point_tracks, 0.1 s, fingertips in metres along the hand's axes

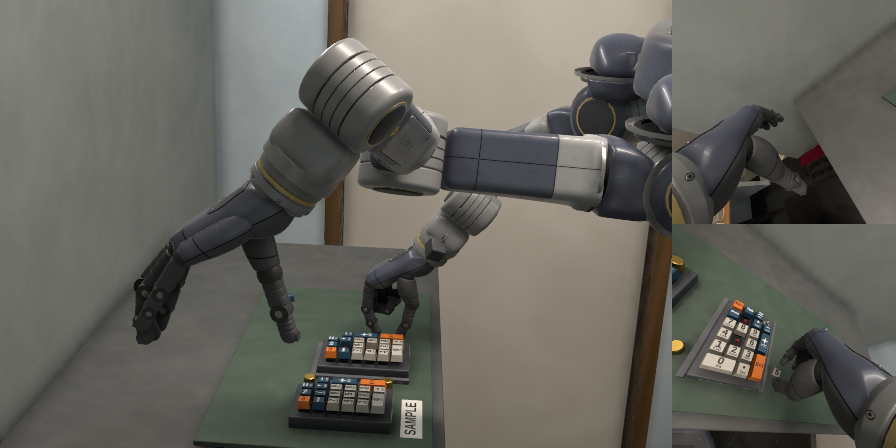R 81 162 1401, -2 95 30, -94 -11 31, 11, tips 15 28 124, 15 65 125, 7 43 74, -9 40 66, -21 39 60. L -99 88 786, -2 95 30, 99 5 -11, 96, tips 15 12 123, 21 -106 124, 4 -106 125, -13 -107 122, -28 -104 102. Base. Camera 607, 2 -95 -30
0: (390.1, 254.7, 1.365)
1: (397.1, 329.3, 1.396)
2: (377.6, 326.3, 1.406)
3 thumb: (0.015, 0.028, 0.124)
4 index: (0.015, 0.065, 0.125)
5 middle: (0.007, 0.043, 0.074)
6 ring: (-0.009, 0.040, 0.066)
7 little: (-0.021, 0.039, 0.060)
10: (218.1, 191.2, 0.750)
11: (287.0, 328.7, 0.779)
12: (156.3, 320.2, 0.792)
13 thumb: (0.015, 0.012, 0.123)
14 index: (0.021, -0.106, 0.124)
15 middle: (0.004, -0.106, 0.125)
16 ring: (-0.013, -0.107, 0.122)
17 little: (-0.028, -0.104, 0.102)
base: (0.000, 0.000, 0.000)

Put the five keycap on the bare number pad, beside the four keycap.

0: (390.0, 260.8, 1.368)
1: (395.4, 334.9, 1.400)
2: (379.2, 332.3, 1.408)
3 thumb: (0.015, 0.032, 0.124)
4 index: (0.015, 0.062, 0.125)
7 little: (-0.022, 0.039, 0.060)
10: (218.3, 191.1, 0.750)
11: (287.1, 328.6, 0.779)
12: (156.4, 320.1, 0.792)
